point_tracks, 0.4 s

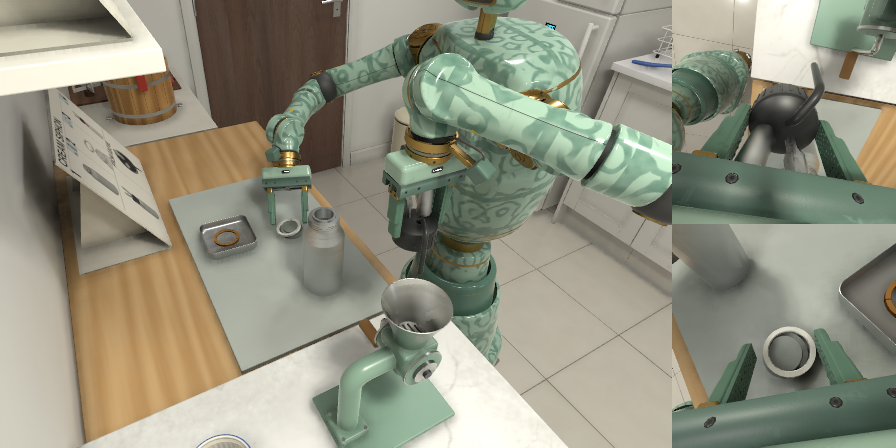R -109 -12 1036, 6 99 -13, -100 6 2, 62. L 123 -4 682, -2 77 63, -90 26 -35, 68. Base. Camera 694, 3 -78 -63
0: (285.7, 167.7, 1.051)
1: (305.5, 216.9, 1.035)
2: (270.4, 219.1, 1.036)
10: (427.5, 151.7, 0.606)
11: (390.9, 228.1, 0.666)
12: (439.0, 213.0, 0.698)
base: (0.000, 0.000, 0.000)

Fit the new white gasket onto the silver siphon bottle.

0: (298.4, 168.9, 1.054)
1: (315.8, 219.1, 1.039)
2: (280.5, 219.1, 1.037)
10: (427.7, 151.4, 0.606)
11: (393.9, 226.9, 0.668)
12: (436.6, 213.5, 0.695)
